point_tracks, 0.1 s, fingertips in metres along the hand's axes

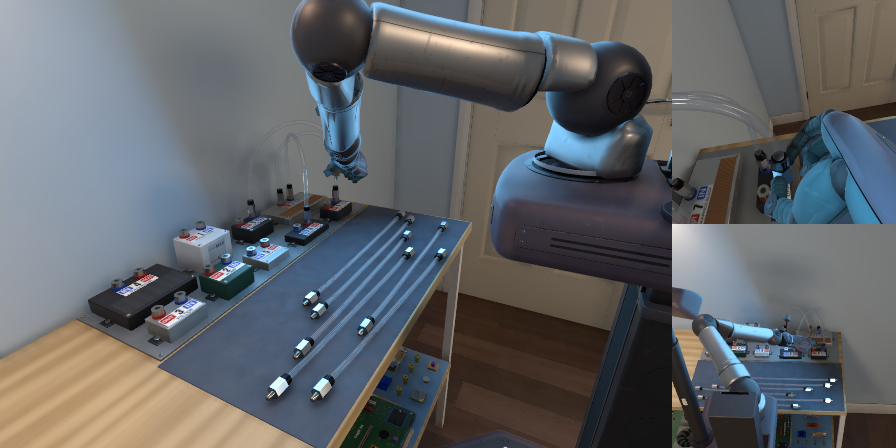R 0 -129 1050, -45 41 79, 77 -27 58, 5, tips 20 32 108, 18 60 108, 6 45 63, -10 43 56, -22 41 51. Base. Camera 451, -3 -91 -40
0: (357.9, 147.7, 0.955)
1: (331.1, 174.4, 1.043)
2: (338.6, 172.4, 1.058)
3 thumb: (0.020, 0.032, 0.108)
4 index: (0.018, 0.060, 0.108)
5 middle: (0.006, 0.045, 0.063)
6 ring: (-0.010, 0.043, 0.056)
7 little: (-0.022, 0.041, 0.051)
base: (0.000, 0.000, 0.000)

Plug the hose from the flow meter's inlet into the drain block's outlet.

0: (354.6, 166.1, 1.000)
1: (329.6, 189.4, 1.089)
2: (335.2, 187.7, 1.101)
3 thumb: (0.021, 0.057, 0.089)
4 index: (0.024, 0.035, 0.089)
5 middle: (0.006, 0.045, 0.064)
6 ring: (-0.011, 0.042, 0.056)
7 little: (-0.021, 0.041, 0.051)
